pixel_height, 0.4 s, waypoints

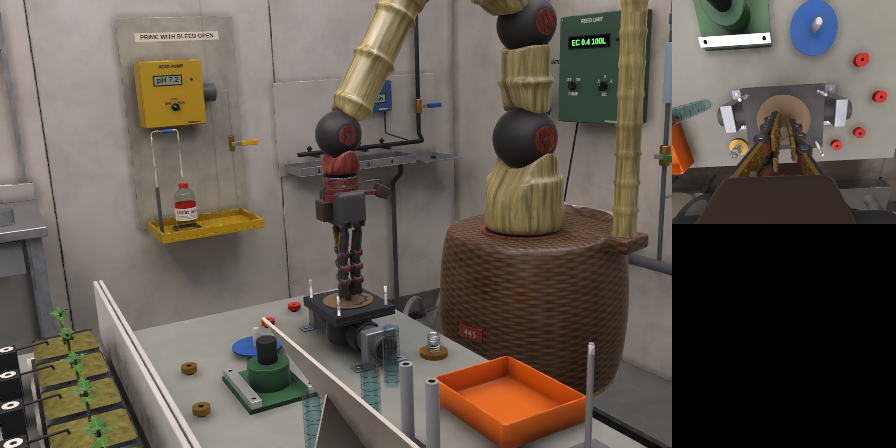R 0 394 1203, 1 100 1, -44 0 90, 11. Camera 513, -1 23 97, 100 5 0

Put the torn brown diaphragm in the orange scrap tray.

R347260165500500500496
